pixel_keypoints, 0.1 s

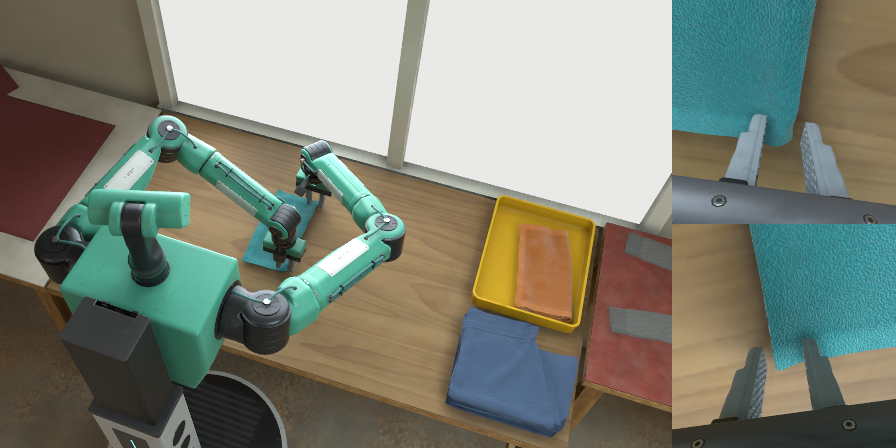R -62 -69 2222, -4 60 80, -94 -29 17, 29. L -145 117 2080, -4 59 81, 94 30 -17, 28. Base. Camera 1780, 3 -59 -81

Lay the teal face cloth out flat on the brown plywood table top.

R482427498490469498472461498 L451524498460564498442555498 B500500500
